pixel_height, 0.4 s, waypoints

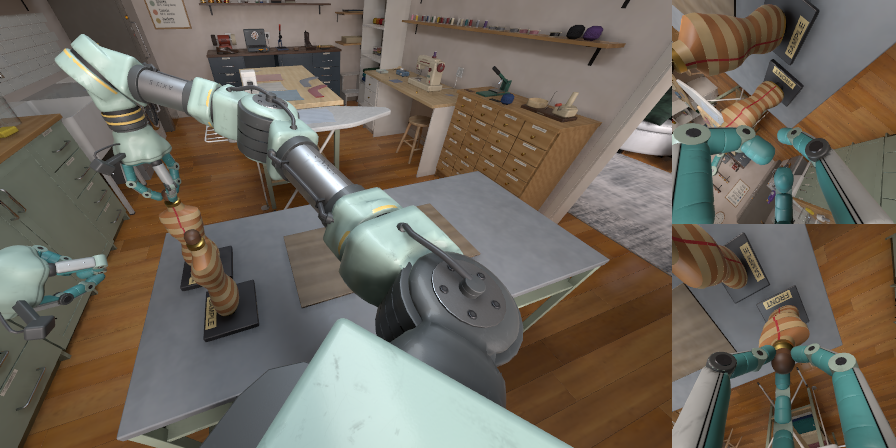R -378 323 456, 0 100 0, -80 0 61, 21, tips 0 -19 146, 15 9 145, -17 8 146. L -419 358 256, 10 77 63, -12 64 -76, 9, tips 0 0 147, 17 -9 108, -16 -10 108. Base. Head -59 42. Camera 601, 0 67 74, 100 0 0

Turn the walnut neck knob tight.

R167191279500493500507t500496500i504502500m496502500 L094275243500500500501t500500500i500500500m500500500 B500500500
